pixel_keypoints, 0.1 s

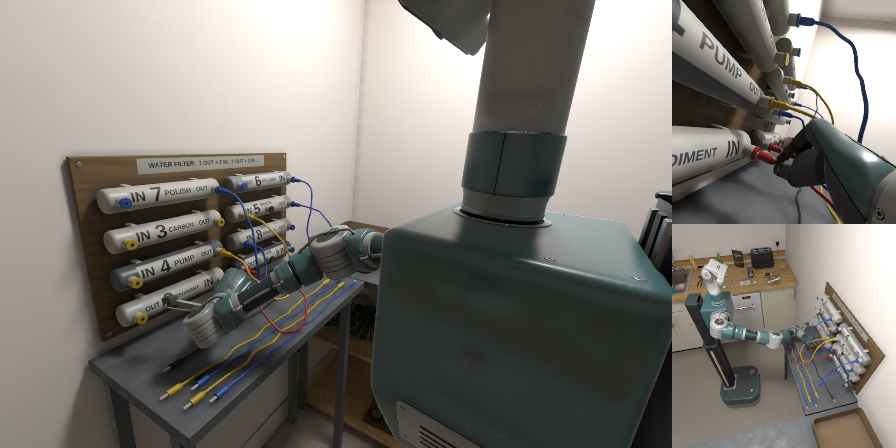R -289 176 867, -16 30 94, 32 -89 33, 0, tips 15 38 125, 16 54 126, 6 43 70, -10 40 62, -21 39 56. Base. Camera 505, 5 -96 -27

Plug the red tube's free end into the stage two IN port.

R390583503396595502399585502t504532485i507468484m500500497r500500497l500500499 B500500500
